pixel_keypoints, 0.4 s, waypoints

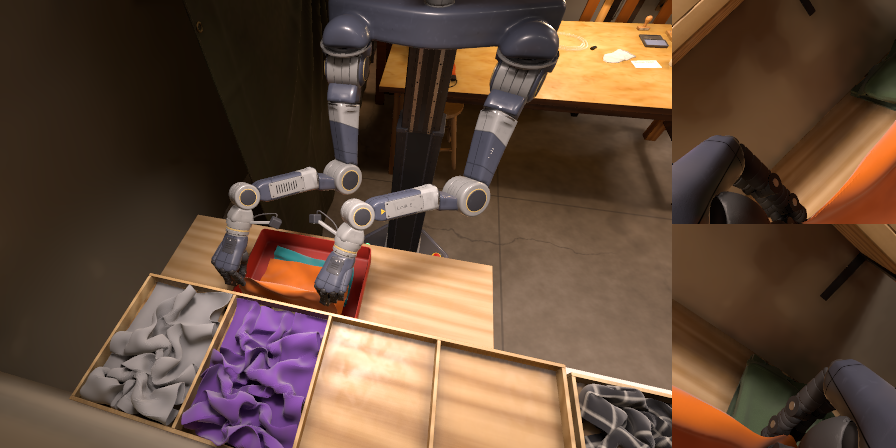R -263 156 926, -1 75 66, -35 62 -70, 0, tips 15 37 124, 25 47 125, 6 48 126, -10 43 56, -22 42 51. L -23 190 870, -3 74 67, 48 -58 66, 0, tips 14 -39 124, 24 -46 124, 6 -47 125, -10 -43 56, -22 -42 51. Base. Camera 1017, -7 -60 -80

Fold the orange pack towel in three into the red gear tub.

R401530529412569529408577529t506544474i491480488m497479485r500500500l501499500 L494553534496591536491602532t507456474i492519489m497520486r500500500l500500500
